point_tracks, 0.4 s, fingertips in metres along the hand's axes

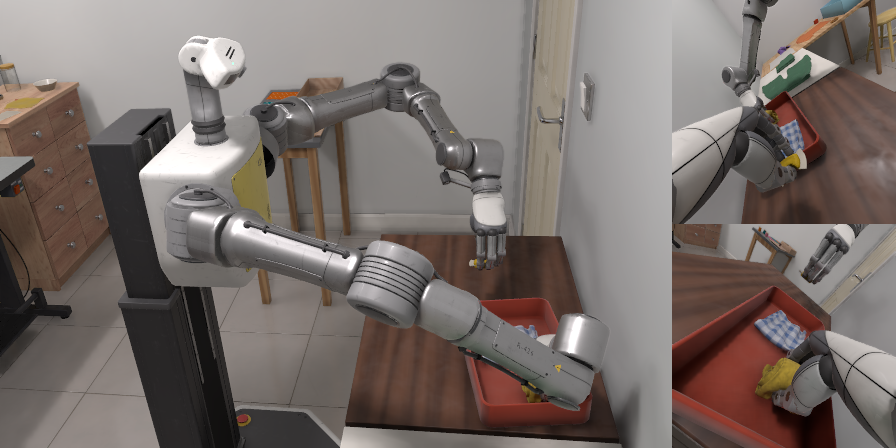R 389 306 1221, 8 86 50, 4 -51 86, 12, tips 16 35 134, 25 63 136, 7 63 135, -11 58 132. L 323 81 1429, 7 91 40, 2 -40 92, 14, tips 16 -34 135, 25 -64 135, 7 -64 135, -11 -58 132. Base. Camera 1681, -8 -88 -47
0: (547.8, 336.8, 1.161)
1: (544.2, 392.5, 1.208)
2: (540.2, 380.0, 1.235)
3 thumb: (0.016, 0.035, 0.134)
4 index: (0.025, 0.063, 0.136)
5 middle: (0.007, 0.063, 0.135)
6 ring: (-0.011, 0.058, 0.132)
10: (483.2, 209.5, 1.381)
11: (480.7, 256.4, 1.445)
12: (483.6, 263.5, 1.413)
13 thumb: (0.016, -0.034, 0.135)
14 index: (0.025, -0.064, 0.135)
15 middle: (0.007, -0.064, 0.135)
16 ring: (-0.011, -0.058, 0.132)
base: (0.000, 0.000, 0.000)

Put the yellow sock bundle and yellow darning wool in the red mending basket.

0: (548.1, 335.3, 1.160)
1: (547.5, 400.4, 1.186)
2: (537.8, 370.3, 1.254)
3 thumb: (0.012, 0.012, 0.135)
4 index: (0.025, 0.090, 0.136)
5 middle: (0.007, 0.086, 0.136)
6 ring: (-0.011, 0.091, 0.131)
10: (483.2, 209.5, 1.381)
11: (480.9, 256.7, 1.444)
12: (483.5, 263.2, 1.415)
13 thumb: (0.016, -0.035, 0.134)
14 index: (0.025, -0.063, 0.135)
15 middle: (0.007, -0.063, 0.135)
16 ring: (-0.011, -0.058, 0.131)
